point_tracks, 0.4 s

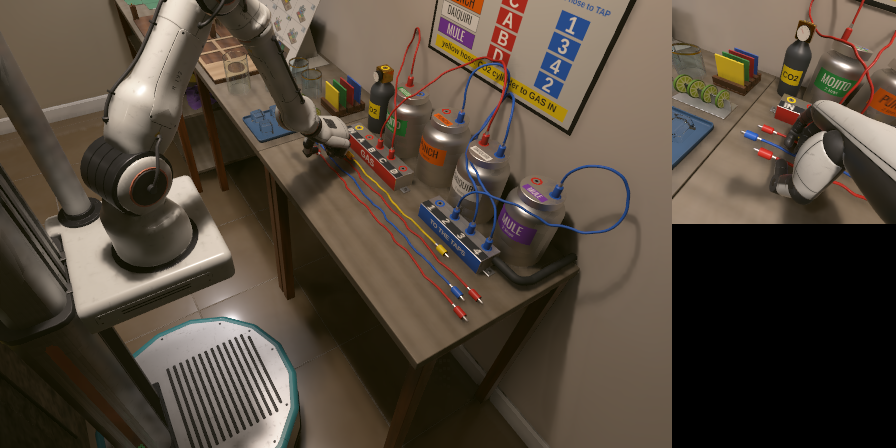R -44 -228 1377, -19 44 88, 86 -35 36, 13, tips 25 42 154, 24 91 156, 9 61 105, -14 57 93, -30 55 85. Base. Camera 866, 2 -69 -72
0: (327.7, 126.2, 1.272)
1: (316.4, 151.8, 1.371)
2: (325.5, 148.8, 1.383)
3: (0.025, 0.042, 0.154)
4: (0.024, 0.091, 0.156)
5: (0.009, 0.061, 0.105)
6: (-0.014, 0.057, 0.093)
7: (-0.030, 0.055, 0.085)
base: (0.000, 0.000, 0.000)

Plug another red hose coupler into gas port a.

0: (324.3, 126.4, 1.291)
1: (313.2, 151.5, 1.390)
2: (322.3, 148.5, 1.402)
5: (0.009, 0.062, 0.105)
